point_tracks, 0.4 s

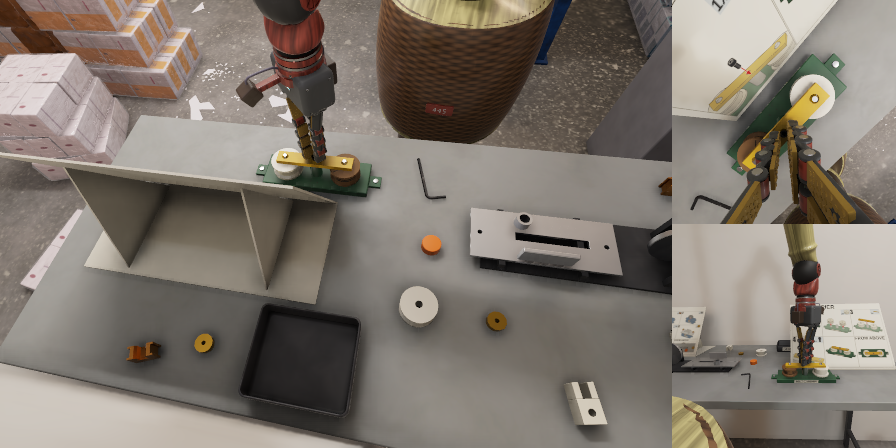R -35 -131 645, 7 49 87, -54 -71 44, 8. Camera 567, -7 -49 -87
0: (305.2, 94.3, 0.540)
1: (319.2, 153.4, 0.639)
2: (311.0, 143.5, 0.651)

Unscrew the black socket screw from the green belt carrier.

0: (305.4, 94.9, 0.541)
1: (322.0, 156.4, 0.636)
2: (308.7, 141.4, 0.655)
